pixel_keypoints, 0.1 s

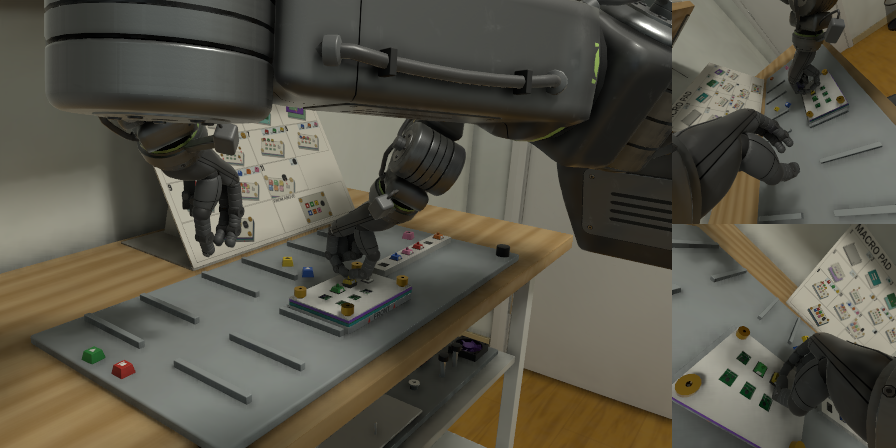R 18 73 833, -4 96 29, -76 -22 62, 0, tips 15 32 90, 16 44 92, 6 37 52, -8 34 48, -17 32 45. L -129 18 675, -3 95 30, -32 28 -91, 21, tips 13 -23 104, 20 -56 106, 5 -57 105, -9 -34 55, -18 -33 50. Base. Camera 361, 3 -95 -30

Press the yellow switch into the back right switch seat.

R517453501t501506497i501493496m500500500r500500500l500501500 L377359500370533497391514503t500500500i500500500m500500500r500500500l501500499
